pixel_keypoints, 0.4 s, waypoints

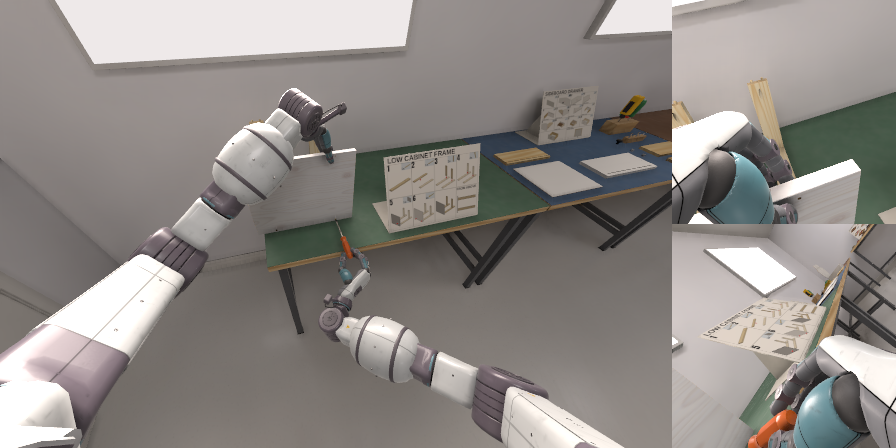R 48 117 895, -25 -69 68, 96 -25 10, 14, tips 21 42 153, 34 77 155, 8 74 154. L -23 -229 819, 33 58 74, 26 70 -67, 12, tips 22 -45 151, 33 -77 154, 8 -78 154. Base. Head 2 46. Camera 1536, 0 -70 -72

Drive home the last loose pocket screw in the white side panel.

R521584503509544501514543506t503527490i497485495m500488494 L478355506494403510492399500t501480492i498515495m500512496 B500500500
